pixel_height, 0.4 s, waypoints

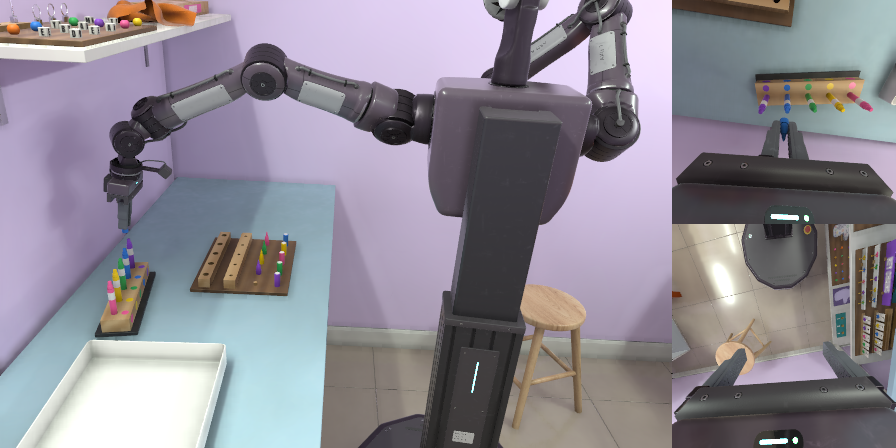R 419 487 1416, 0 100 0, -99 0 14, 110. L -481 538 1131, -15 99 0, 3 1 -100, 11. Base. Camera 730, 2 42 91, 100 -5 0

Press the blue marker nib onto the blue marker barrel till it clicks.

R472178242 L120229174500500501490 B500500500
